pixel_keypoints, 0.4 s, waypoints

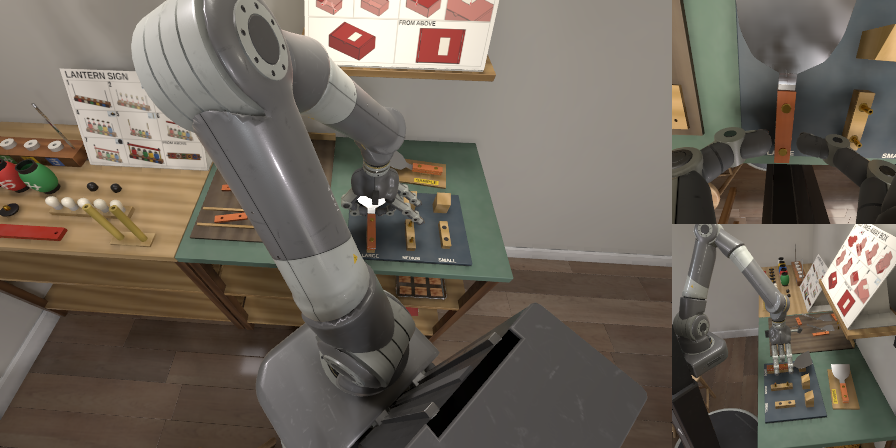R 99 -29 834, 5 56 82, 100 2 -7, 24, tips 0 -24 158, 30 124 157, 0 22 160, -30 124 157. Base. Head -40 56. Camera 770, 0 -56 -83

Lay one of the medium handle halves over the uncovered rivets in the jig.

R486404560481450554499449554t500500500i500500500m500500500r500500500 B500500500
